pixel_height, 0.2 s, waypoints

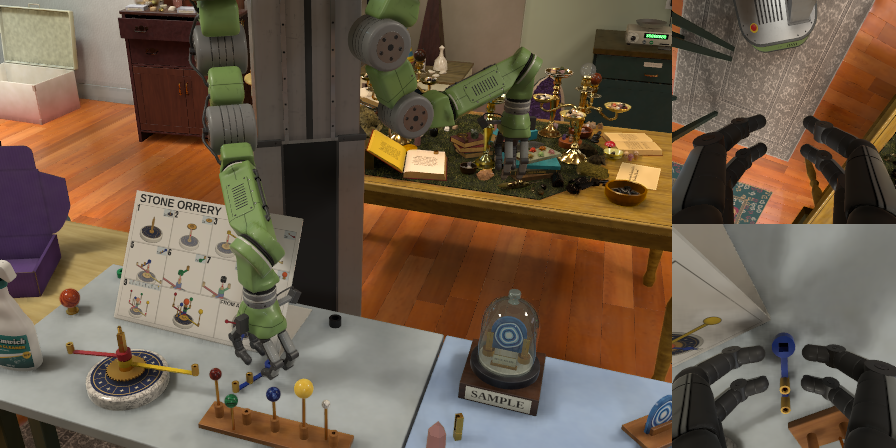R -134 830 1015, 0 100 0, 72 0 -70, 35, tips 18 -26 130, 18 26 130, -18 25 130, -18 -25 130. L 426 653 1548, 0 100 0, -2 0 100, 40, tips 18 28 147, 18 -28 147, -18 -28 147, -18 28 146. Base. Camera 847, 0 46 89, 100 0 0

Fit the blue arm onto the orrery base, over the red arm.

R264372001499500500501t500499500i500500500m500500500r500500500 L508168195500500500499i500499499m500499499r500500500 B500500500
